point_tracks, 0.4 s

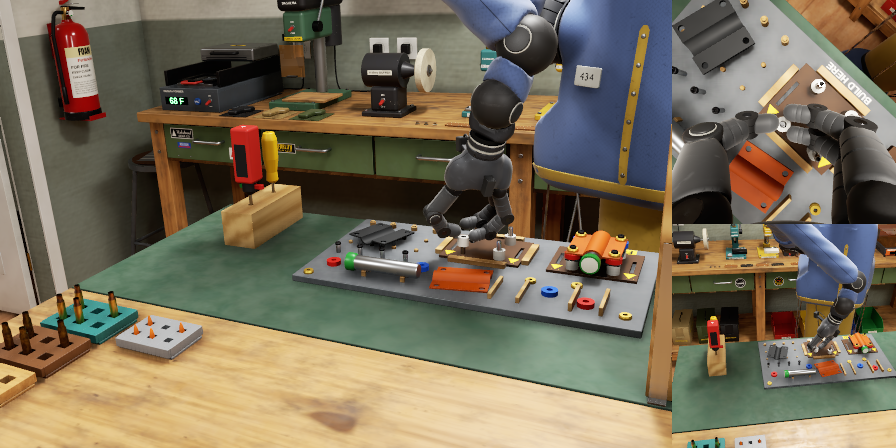R 222 18 1284, -8 76 64, 98 -7 21, 6, tips 0 -17 159, 15 8 158, -15 15 161. Camera 515, -6 -94 -34
0: (476.0, 178.2, 1.206)
1: (454.6, 233.7, 1.281)
2: (468.8, 232.6, 1.286)
3: (0.000, -0.017, 0.159)
4: (0.015, 0.008, 0.158)
5: (-0.015, 0.015, 0.161)

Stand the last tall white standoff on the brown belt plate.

0: (475.9, 187.8, 1.212)
1: (456.3, 242.3, 1.287)
2: (467.0, 241.5, 1.292)
3: (0.000, -0.013, 0.156)
5: (-0.015, 0.008, 0.158)
